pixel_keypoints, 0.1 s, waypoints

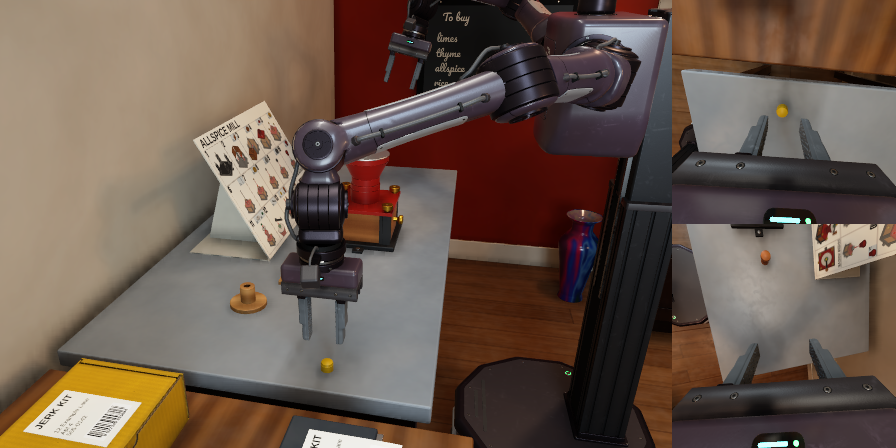R 179 -401 1542, -27 93 25, -94 -31 14, 64. L -18 164 830, 2 91 40, -97 -8 21, 40. Base. Camera 553, -1 -92 -40

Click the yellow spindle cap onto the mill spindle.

R575222501576293501548280501 L486560504468661503506668503 B500500500
